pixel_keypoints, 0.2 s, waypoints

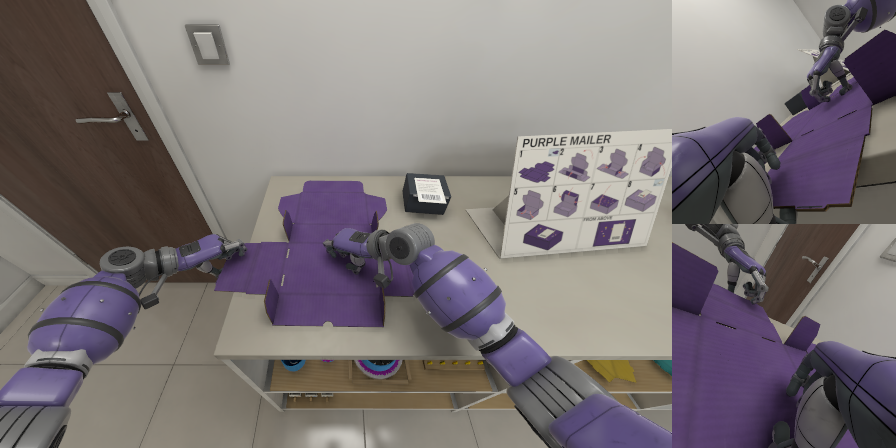R 12 99 628, -18 58 79, -79 -57 23, 19, tips 16 23 106, 17 70 107, 7 44 74, -10 40 66. L -258 100 637, 44 38 81, -70 71 5, 26, tips 17 -19 106, 16 -75 108, 6 -43 74, -10 -40 66. Base. Head 0 46. Camera 523, 0 -70 -72

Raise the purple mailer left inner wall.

R515522510509563511499553507t502500500i500500500m499500500r500500501 L361528493397558494407542495t500500500i500500500m500500499r500500500 B500500500 E495497
